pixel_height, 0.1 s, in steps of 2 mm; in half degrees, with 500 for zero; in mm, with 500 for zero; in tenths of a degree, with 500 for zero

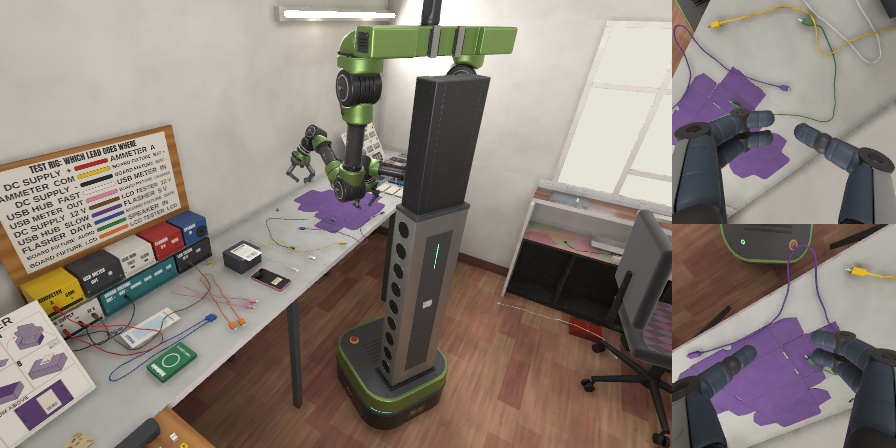R 152 818 1582, -15 99 2, -82 -12 -56, 57, tips 0 -38 137, 12 36 137, -12 37 140. L -150 686 1561, 0 100 0, -100 0 -6, 19, tips 0 19 129, 12 -18 131, -12 -18 131. Base. Camera 1757, 1 50 86, 100 -2 0

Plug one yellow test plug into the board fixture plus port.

R359211460494540515481t500511493i500490494m500489491 L301181535500500500499t500500500i500500500m500500500 B500500500
